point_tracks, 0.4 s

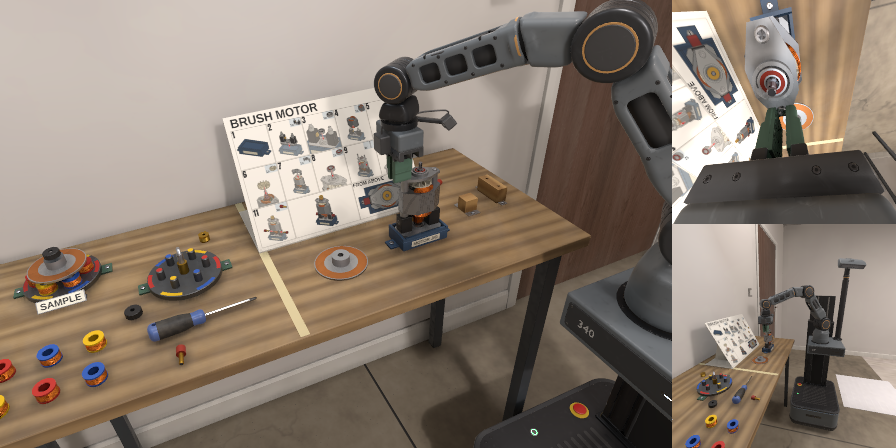R 128 -102 968, 8 83 55, 38 48 -79, 9. Base. Camera 634, -6 -83 -56
0: (398.0, 115.6, 0.903)
1: (395.1, 169.6, 0.980)
2: (402.0, 175.3, 0.957)
base: (0.000, 0.000, 0.000)

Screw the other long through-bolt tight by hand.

0: (397.6, 113.3, 0.912)
1: (399.4, 167.6, 0.985)
2: (396.0, 171.9, 0.971)
